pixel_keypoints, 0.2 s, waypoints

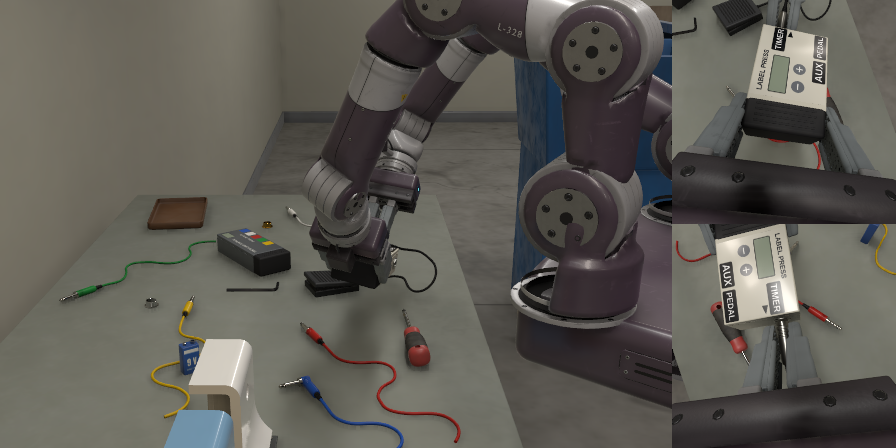R 57 29 1278, -30 89 -35, -94 -20 29, 12. L 32 60 1164, 15 46 87, 93 23 -28, 70. Base. Camera 577, -1 -95 -31

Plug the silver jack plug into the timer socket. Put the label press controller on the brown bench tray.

R555428500551531497518520503 L510503499547570501496549498
